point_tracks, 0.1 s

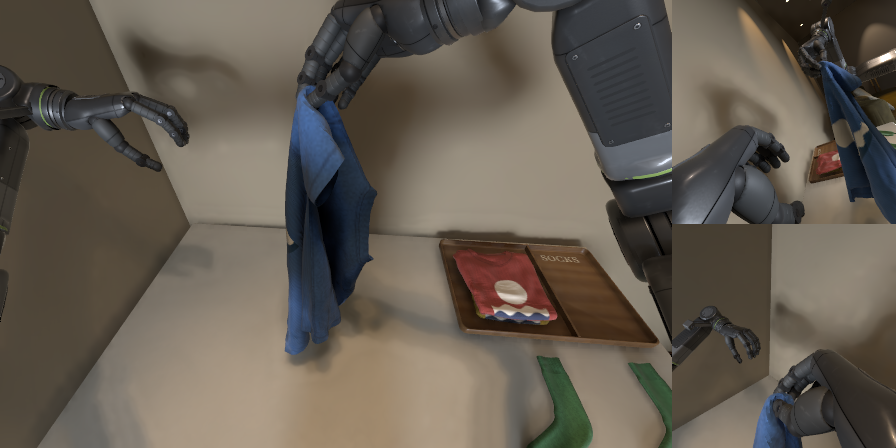R -24 -138 315, -60 65 46, -40 -75 53, 0, tips 16 45 122, 22 59 126, 4 57 124, -12 52 122, -27 54 109. L -287 -123 484, 62 61 49, -77 60 23, 49, tips 15 -14 124, 21 -79 125, 4 -79 125, -12 -80 122, -27 -82 109. Base. Head 6 41. Camera 1490, 0 -75 -66
0: (388.1, -16.5, 0.259)
1: (316.6, 101.9, 0.310)
2: (310.1, 92.5, 0.321)
3: (0.016, 0.045, 0.122)
4: (0.022, 0.059, 0.126)
5: (0.004, 0.057, 0.124)
6: (-0.012, 0.052, 0.122)
7: (-0.027, 0.054, 0.109)
10: (91.2, 91.1, 0.426)
11: (152.3, 163.7, 0.492)
12: (178.2, 136.6, 0.477)
13: (0.015, -0.014, 0.124)
14: (0.021, -0.079, 0.125)
15: (0.004, -0.079, 0.125)
16: (-0.012, -0.080, 0.122)
17: (-0.027, -0.082, 0.109)
base: (0.000, 0.000, 0.000)
head: (0.098, 0.722)

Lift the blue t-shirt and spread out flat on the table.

0: (386.8, -28.4, 0.251)
1: (319.4, 98.8, 0.305)
2: (311.2, 89.1, 0.315)
3: (0.017, 0.061, 0.114)
4: (0.020, 0.043, 0.120)
5: (0.005, 0.053, 0.122)
6: (-0.012, 0.053, 0.122)
10: (96.3, 104.7, 0.440)
11: (156.7, 172.6, 0.507)
12: (181.3, 145.4, 0.490)
15: (0.004, -0.078, 0.125)
16: (-0.012, -0.079, 0.122)
head: (0.100, 0.723)
